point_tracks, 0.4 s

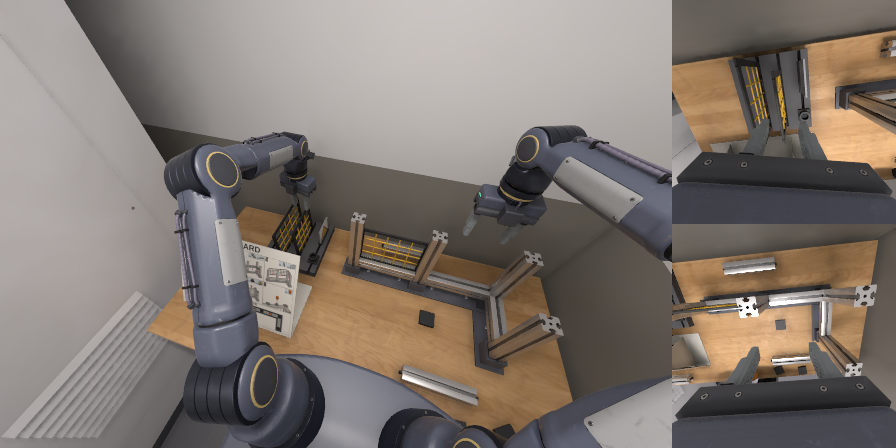R 349 23 562, 0 66 75, 95 23 -21, 70. L -121 -70 839, 0 66 75, 86 38 -33, 42. Base. Camera 839, 0 -66 -75
0: (513.2, 194.3, 0.472)
1: (464.2, 228.3, 0.571)
2: (505.9, 237.6, 0.553)
10: (296.0, 175.0, 0.749)
11: (307.4, 206.0, 0.829)
12: (293.0, 199.7, 0.849)
base: (0.000, 0.000, 0.000)

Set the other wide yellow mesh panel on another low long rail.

0: (512.9, 194.3, 0.472)
1: (464.0, 228.3, 0.571)
2: (505.7, 237.5, 0.553)
10: (275.9, 183.9, 0.768)
11: (290.0, 212.2, 0.852)
12: (274.3, 208.3, 0.865)
